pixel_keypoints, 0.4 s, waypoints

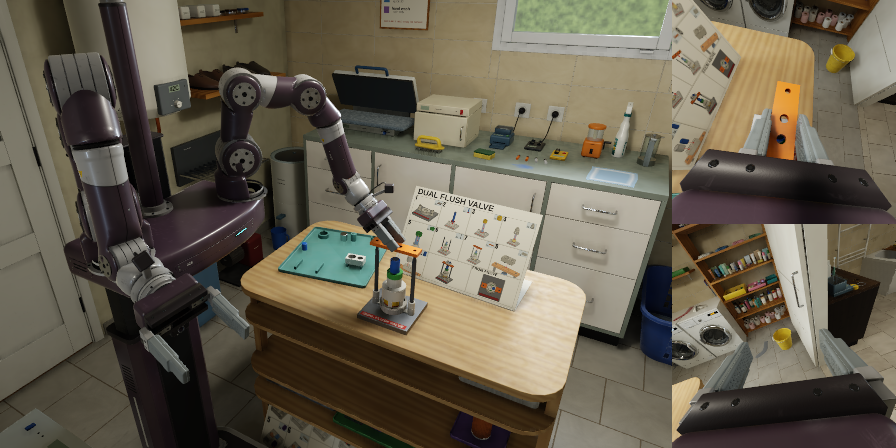R -174 177 692, 73 54 -41, -66 43 -61, 94. L 170 53 1372, 63 78 -2, -52 40 -76, 35. Base. Camera 1746, -1 -89 -45

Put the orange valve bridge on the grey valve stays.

R328607501 L532480503558532513561527493 B500500500
